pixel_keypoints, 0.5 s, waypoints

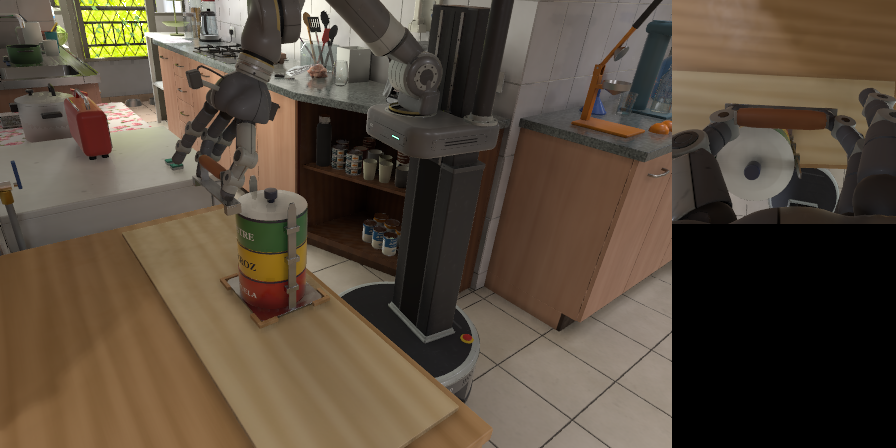R -206 -84 786, -39 90 19, -58 -40 71, 86, tips 0 -59 176, 30 96 176, 0 51 178, -30 98 175. Camera 559, 4 -88 -46

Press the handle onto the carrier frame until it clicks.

R459295516447405524422383509t500540493i500499500m500443481r500496502
